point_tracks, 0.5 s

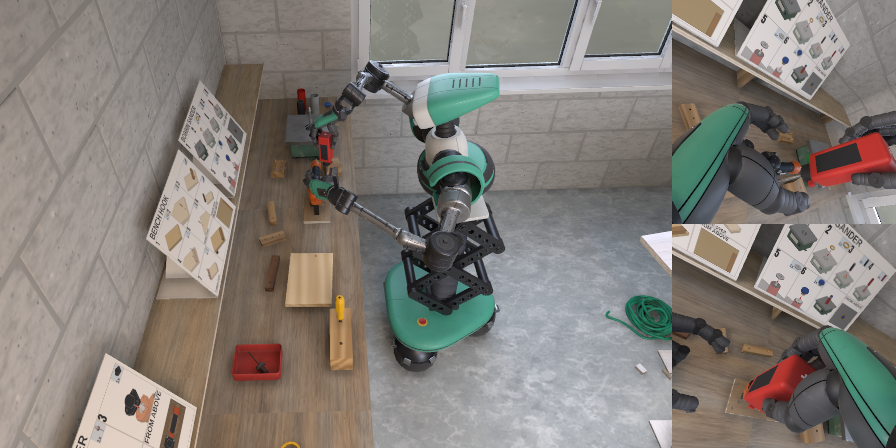R -38 -280 1845, 4 75 66, -97 -12 20, 35, tips 18 21 124, 21 72 126, 4 71 125, -12 67 121, -28 68 109. L -46 -182 1822, 13 -59 79, 96 -13 -25, 74, tips 15 -2 124, 24 -91 125, 7 -91 125, -10 -40 66, -22 -40 60. Base. Camera 2256, -3 -73 -69
0: (322.2, 113.4, 1.766)
1: (331.7, 144.3, 1.840)
2: (316.5, 142.9, 1.851)
3: (0.018, 0.021, 0.124)
4: (0.021, 0.072, 0.126)
5: (0.004, 0.071, 0.125)
6: (-0.012, 0.067, 0.121)
7: (-0.028, 0.068, 0.109)
10: (316.4, 189.5, 1.727)
11: (334.7, 168.6, 1.811)
12: (309.1, 172.9, 1.834)
13: (0.015, -0.002, 0.124)
14: (0.024, -0.091, 0.125)
15: (0.007, -0.091, 0.125)
16: (-0.010, -0.040, 0.066)
17: (-0.022, -0.040, 0.060)
base: (0.000, 0.000, 0.000)

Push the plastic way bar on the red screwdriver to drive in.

0: (322.1, 113.0, 1.766)
1: (329.7, 143.8, 1.841)
2: (318.5, 142.7, 1.849)
3: (0.020, 0.062, 0.108)
4: (0.020, 0.048, 0.118)
5: (0.004, 0.058, 0.120)
6: (-0.012, 0.062, 0.119)
10: (317.2, 181.4, 1.762)
11: (335.2, 161.3, 1.846)
12: (310.0, 165.6, 1.869)
13: (0.015, -0.003, 0.124)
14: (0.024, -0.092, 0.125)
